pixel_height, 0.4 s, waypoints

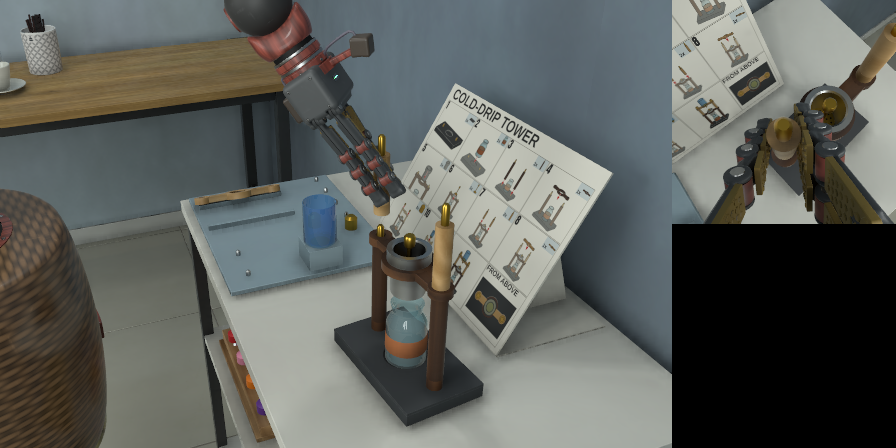R 59 402 843, 56 81 -14, -25 0 -97, 20. Base. Camera 664, -1 48 88, 100 2 0

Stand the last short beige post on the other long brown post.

R385193245499500501491 B500500500
